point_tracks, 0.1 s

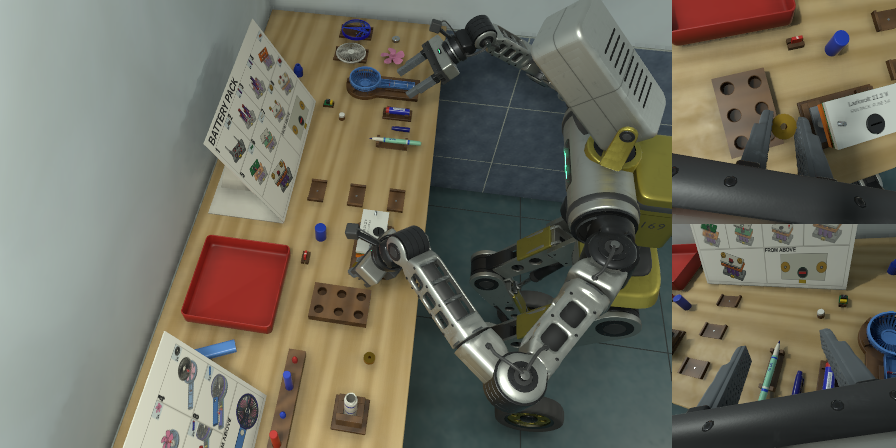R 178 -355 1515, -79 47 38, -22 -80 55, 72. L 48 89 1271, -39 24 89, 59 -67 44, 23. Base. Camera 1224, -1 -56 -83
0: (447.7, 52.8, 1.469)
1: (411.4, 93.4, 1.490)
2: (401.1, 68.5, 1.541)
10: (384.3, 254.5, 1.165)
11: (363.7, 258.5, 1.281)
12: (351.7, 273.0, 1.262)
base: (0.000, 0.000, 0.000)

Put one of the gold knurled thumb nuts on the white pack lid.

0: (447.8, 52.8, 1.469)
1: (411.5, 93.4, 1.490)
2: (401.2, 68.5, 1.540)
10: (392.8, 247.1, 1.166)
11: (371.4, 252.5, 1.281)
12: (361.5, 263.3, 1.267)
